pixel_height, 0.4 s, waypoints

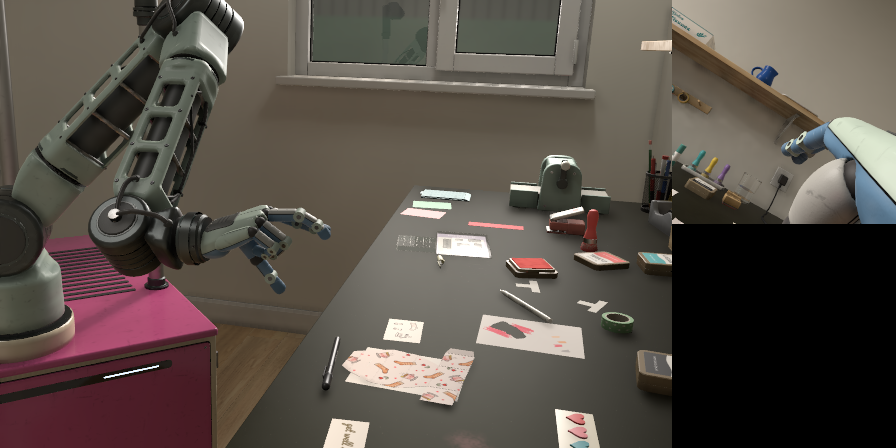R -37 261 815, 83 56 -5, 53 -81 -23, 81, tips 13 -10 103, 19 88 105, 5 90 105, -8 34 56, -18 33 50. Camera 391, 1 26 97, 100 -3 0

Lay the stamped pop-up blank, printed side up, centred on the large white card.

done
